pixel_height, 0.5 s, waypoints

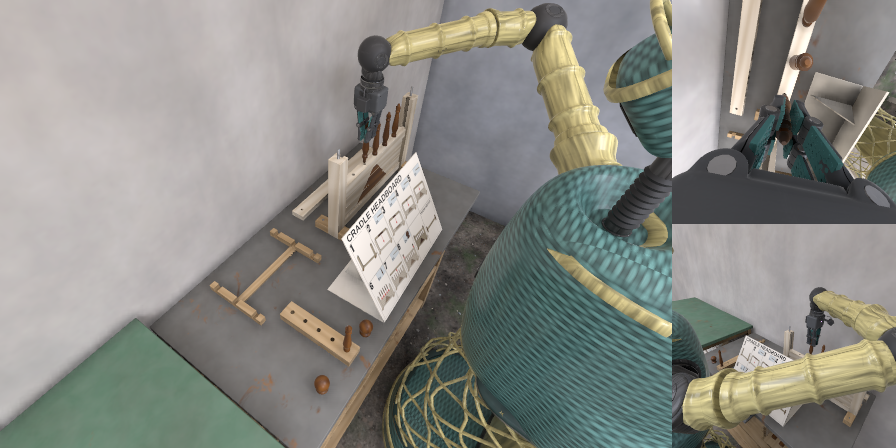R 105 605 930, 0 100 0, 82 0 -58, 10. Base. Camera 919, 1 74 68, 100 -2 0

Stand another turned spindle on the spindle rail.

R366136301500500500490 B500500500
